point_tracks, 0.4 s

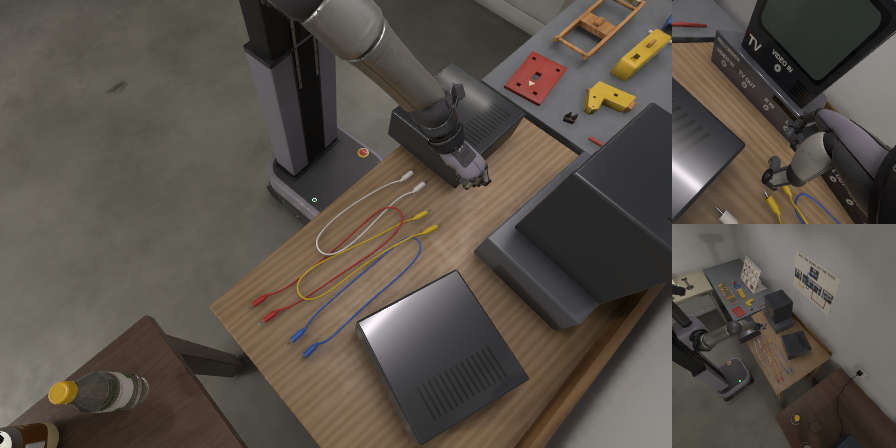R 262 -98 764, 15 27 95, 72 62 -29, 20, tips 13 16 91, 14 60 92, 5 36 63, -9 33 56. Base. Camera 1560, -2 -40 -92
0: (475.4, 147.7, 0.650)
1: (455.4, 169.2, 0.770)
2: (471.4, 180.6, 0.759)
3: (0.013, 0.016, 0.091)
4: (0.014, 0.060, 0.092)
5: (0.005, 0.036, 0.063)
6: (-0.009, 0.033, 0.056)
base: (0.000, 0.000, 0.000)

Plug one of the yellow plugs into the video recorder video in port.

0: (426.0, 217.7, 0.658)
1: (423.9, 216.4, 0.776)
2: (438.2, 226.8, 0.766)
3: (0.014, 0.020, 0.090)
4: (0.015, 0.057, 0.092)
5: (0.005, 0.037, 0.063)
6: (-0.009, 0.034, 0.056)
